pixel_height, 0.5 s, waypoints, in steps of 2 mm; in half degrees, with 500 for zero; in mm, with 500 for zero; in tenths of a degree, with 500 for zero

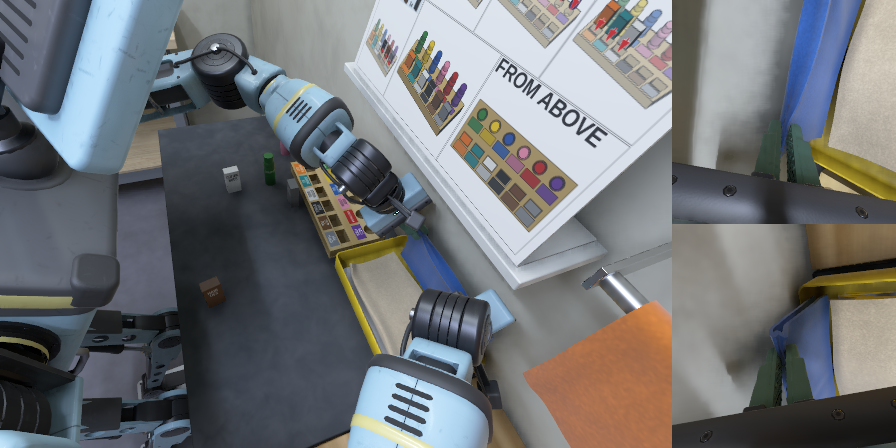R 273 508 231, 55 76 35, -72 65 -26, 7. L 204 505 418, 65 76 8, -72 64 -28, 8. Base. Camera 1440, 7 77 64, 100 -9 0

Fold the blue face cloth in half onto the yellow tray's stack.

R467327466500500500498 L408232467501500501500 B500500500
